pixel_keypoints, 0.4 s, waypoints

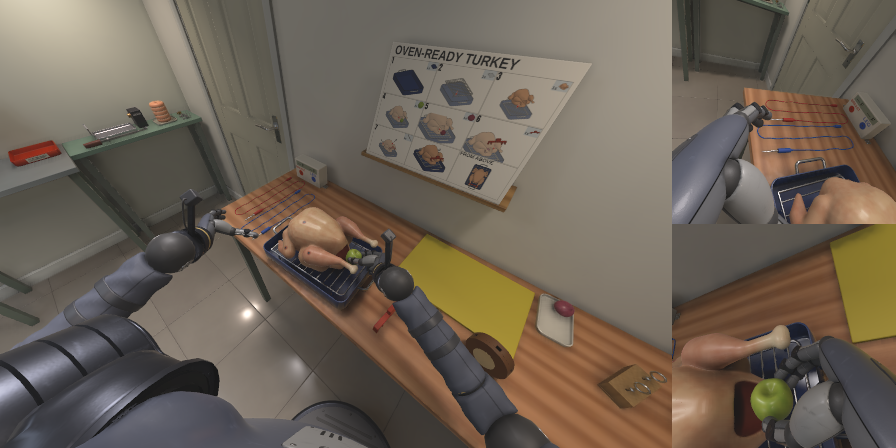R 68 106 695, -70 0 72, 72 -8 69, 39, tips 15 19 124, 24 74 125, 6 72 125, -10 43 56, -22 41 51. L -259 0 618, 59 -1 81, 76 35 -55, 96, tips 16 37 106, 21 -130 107, 4 -130 108, -12 -131 104, -30 -123 86. Base. Camera 1533, 0 -70 -72

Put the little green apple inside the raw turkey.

R545553531510549535519546519t501511498i500494499m500496498r500499500l500500500 L358499500t499500500i500501499m500500500r500500500l499498497 B500500500
